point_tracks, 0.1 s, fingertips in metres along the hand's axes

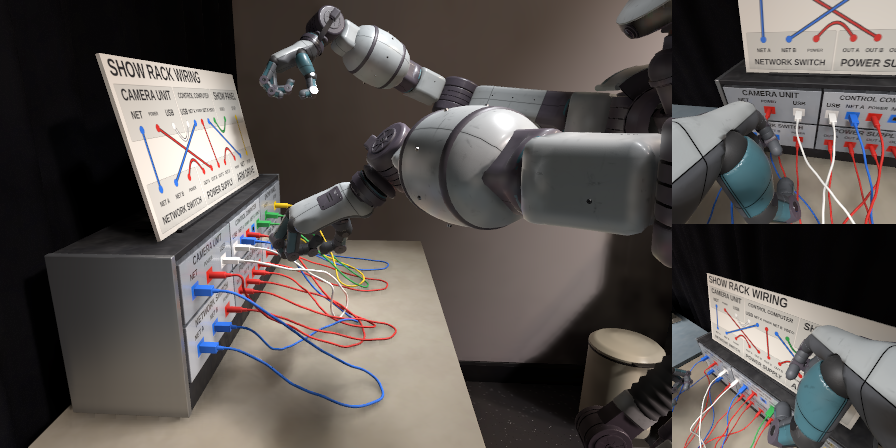R -108 -301 1115, 13 97 -21, -96 7 -26, 21, tips 24 29 133, 25 87 135, 8 54 93. L -49 58 833, -16 73 66, 94 -10 33, 22, tips 25 -29 133, 25 -87 135, 8 -54 93. Base. Camera 1275, -1 -96 -26
0: (285.4, 54.2, 1.141)
1: (298.9, 98.5, 1.121)
2: (282.0, 98.4, 1.110)
3 thumb: (0.024, 0.029, 0.133)
4 index: (0.025, 0.087, 0.135)
5 middle: (0.008, 0.054, 0.093)
10: (316.7, 204.6, 0.754)
11: (318.9, 253.8, 0.840)
12: (296.9, 256.5, 0.826)
13 thumb: (0.025, -0.029, 0.133)
14 index: (0.025, -0.087, 0.135)
15 middle: (0.008, -0.054, 0.093)
base: (0.000, 0.000, 0.000)

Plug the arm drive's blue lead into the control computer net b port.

0: (285.2, 54.5, 1.142)
1: (298.7, 98.6, 1.121)
2: (281.9, 98.6, 1.111)
3 thumb: (0.024, 0.029, 0.134)
4 index: (0.025, 0.086, 0.135)
10: (316.5, 204.7, 0.754)
11: (318.8, 253.8, 0.840)
12: (296.7, 256.6, 0.827)
13 thumb: (0.025, -0.028, 0.134)
base: (0.008, -0.034, 0.002)
